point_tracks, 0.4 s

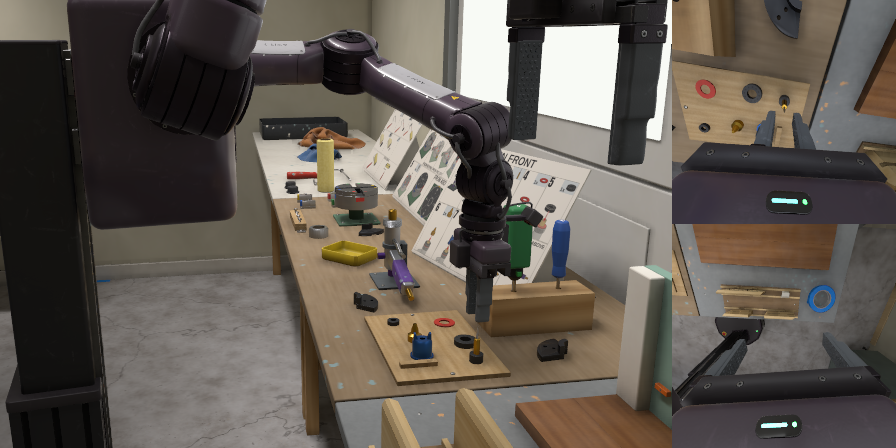R 164 -64 487, 0 97 26, 29 25 -93, 110. L 222 135 1084, 0 97 26, 23 25 -94, 24. Base. Camera 505, -1 -97 -26
0: (583.0, -49.5, 0.456)
1: (518.6, 122.2, 0.547)
2: (631.3, 145.5, 0.427)
10: (480.6, 235.3, 1.053)
11: (482.7, 314.3, 1.063)
12: (470.9, 303.9, 1.104)
base: (0.000, 0.000, 0.000)

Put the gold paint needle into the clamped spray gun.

0: (581.6, -49.8, 0.457)
1: (517.7, 121.7, 0.548)
2: (630.0, 144.7, 0.428)
10: (480.4, 239.2, 1.054)
11: (482.6, 318.0, 1.064)
12: (470.9, 307.6, 1.105)
